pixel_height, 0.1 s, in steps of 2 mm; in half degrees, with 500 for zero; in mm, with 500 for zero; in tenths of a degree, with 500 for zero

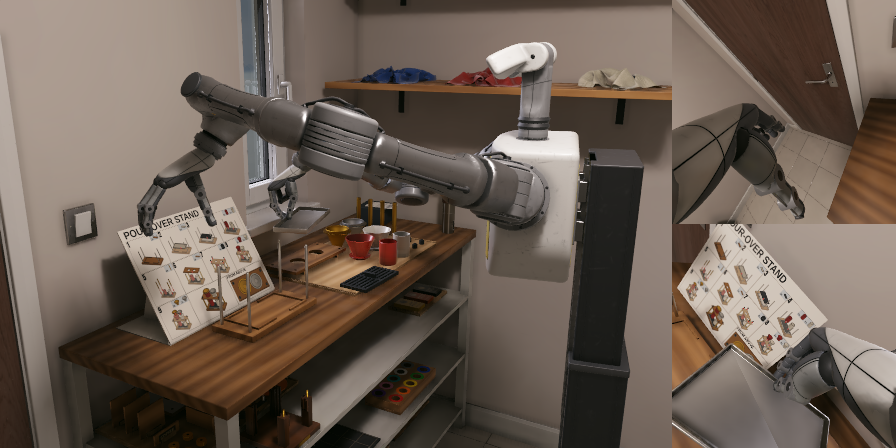R -145 476 1772, 11 99 -2, -97 11 21, 0, tips 18 45 133, 25 58 135, 6 56 134, -11 47 60. L -304 334 1193, 0 100 0, 90 0 43, 104, tips 9 10 133, 25 -112 135, 7 -113 135, -11 -113 131. Base. Camera 1564, 0 27 96, 100 1 0

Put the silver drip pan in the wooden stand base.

R271212552500499500500t504543473i496477488m498479486r500500500 L179222614 B500500500
